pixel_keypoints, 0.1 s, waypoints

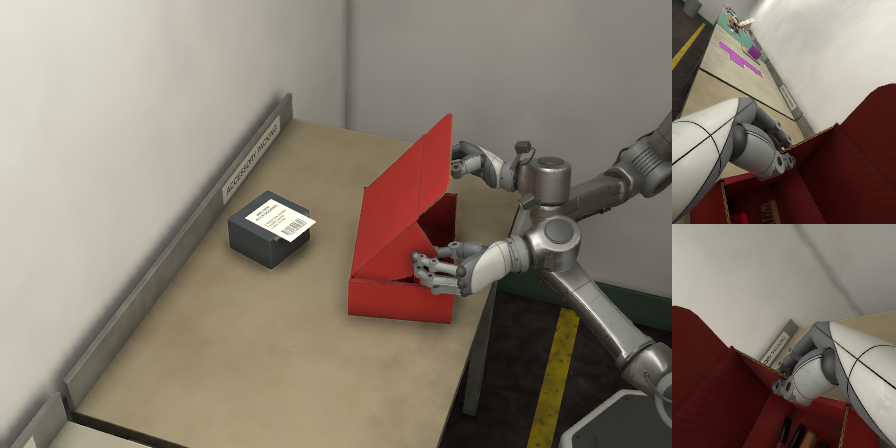R 175 -105 1777, -96 27 -4, -19 -59 78, 1, tips 17 41 134, 23 58 136, 6 58 135, -11 56 131. L 146 59 1573, -89 -12 44, 41 -60 69, 0, tips 17 -43 134, 25 -57 135, 6 -58 135, -11 -55 130. Base. Camera 1979, 1 -78 -63

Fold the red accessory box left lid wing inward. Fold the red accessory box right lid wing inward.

R647395501591425499587414502t500499500i500500500m500501500r500502500 L650566500585545501581556501t501473488i497512495m499511495r500502499 B500500500
